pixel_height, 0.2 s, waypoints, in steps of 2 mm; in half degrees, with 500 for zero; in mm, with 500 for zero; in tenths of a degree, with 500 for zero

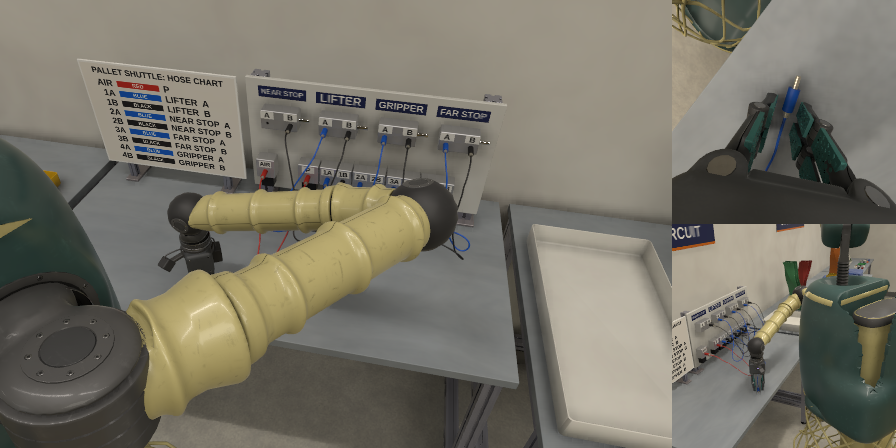R -277 867 764, 0 100 0, -32 0 95, 28. Base. Camera 1665, 2 65 76, 100 -3 0

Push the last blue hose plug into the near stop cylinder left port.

R205288399500499500472 B500500500
